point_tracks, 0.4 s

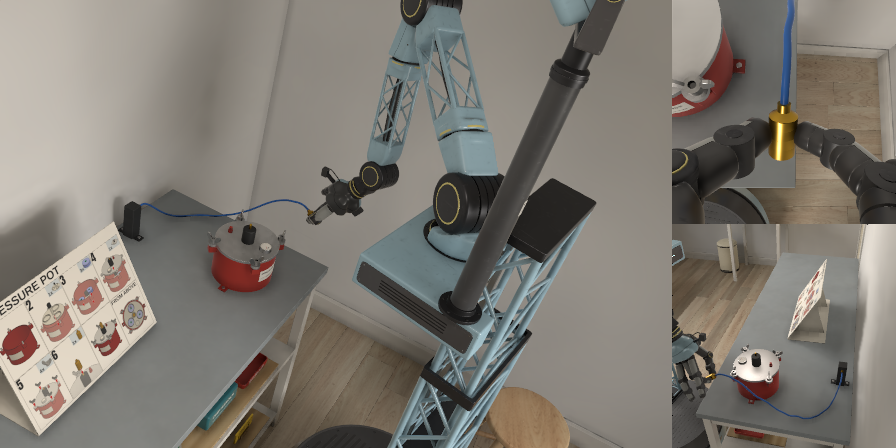R -60 -26 2027, -64 39 66, 46 -50 73, 14, tips 0 -21 175, 30 103 174, 0 17 177, -30 95 176. Camera 1355, 23 -78 -58
0: (340.9, 197.4, 1.948)
1: (312.1, 216.9, 2.015)
2: (317.6, 211.3, 2.040)
3: (0.000, -0.021, 0.175)
4: (0.030, 0.103, 0.174)
5: (0.000, 0.017, 0.177)
6: (-0.030, 0.095, 0.176)

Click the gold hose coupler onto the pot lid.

0: (325.3, 203.2, 1.914)
1: (289.2, 206.9, 1.972)
2: (292.8, 203.5, 1.988)
3: (0.000, 0.008, 0.160)
4: (0.030, 0.108, 0.170)
5: (0.000, -0.027, 0.151)
6: (-0.030, 0.094, 0.176)
